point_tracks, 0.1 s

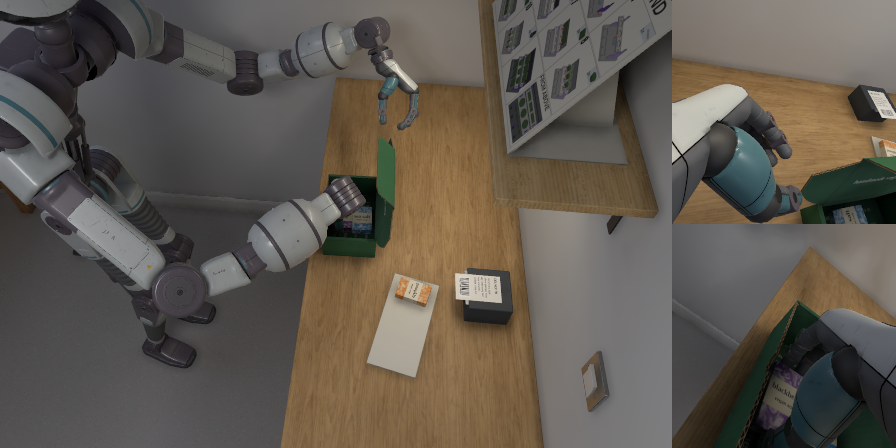R 15 -28 1660, 4 59 81, 7 -81 59, 81, tips 22 6 153, 30 107 155, 6 108 155. L 163 -293 1642, -24 96 11, -96 -22 -20, 36, tips 21 -30 153, 30 -86 155, 6 -86 154. Base. Camera 2220, 0 -59 -81
0: (339.1, 186.4, 1.564)
1: (339.1, 227.5, 1.631)
2: (341.6, 199.5, 1.690)
3: (0.022, 0.006, 0.153)
4: (0.030, 0.107, 0.155)
5: (0.006, 0.108, 0.155)
10: (403.2, 77.9, 1.629)
11: (383.3, 117.4, 1.636)
12: (401.7, 122.3, 1.647)
13: (0.021, -0.030, 0.153)
14: (0.030, -0.086, 0.155)
15: (0.006, -0.086, 0.154)
base: (0.000, 0.000, 0.000)

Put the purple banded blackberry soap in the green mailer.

0: (338.3, 182.1, 1.549)
1: (338.4, 223.8, 1.616)
2: (340.9, 195.6, 1.676)
3: (0.022, 0.007, 0.153)
10: (403.1, 77.8, 1.628)
11: (383.2, 117.3, 1.636)
12: (401.6, 122.2, 1.647)
13: (0.021, -0.029, 0.153)
15: (0.006, -0.086, 0.155)
